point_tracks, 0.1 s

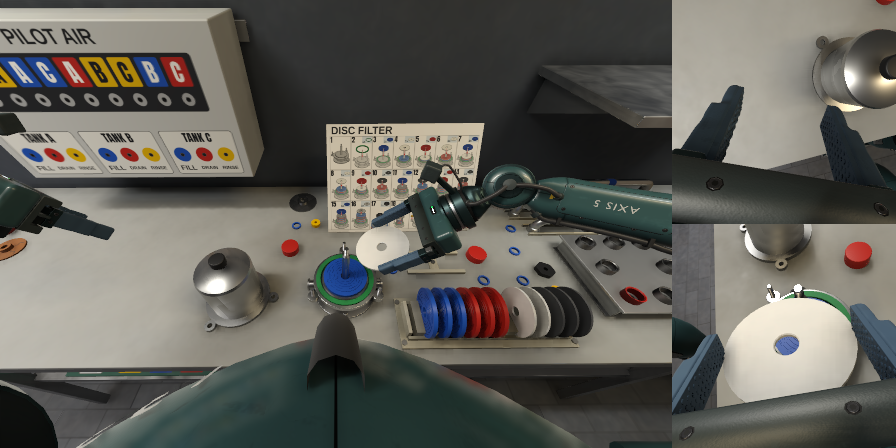R 86 36 456, -79 42 45, -1 -73 68, 97. L -398 1 396, 17 34 92, 91 31 -29, 61. Base. Head 0 47. Camera 560, 0 -68 -73
0: (445.9, 213.7, 0.402)
1: (386.3, 269.6, 0.416)
2: (377.7, 219.3, 0.495)
10: (-27.1, 188.2, 0.285)
11: (103.1, 231.7, 0.384)
12: (72.1, 216.1, 0.407)
base: (0.000, 0.000, 0.000)
head: (-0.001, 0.818)

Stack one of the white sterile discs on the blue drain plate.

0: (419.7, 223.9, 0.435)
1: (358.1, 265.8, 0.436)
2: (354.6, 221.2, 0.508)
10: (-27.7, 187.8, 0.285)
11: (102.9, 231.4, 0.384)
12: (71.9, 215.8, 0.407)
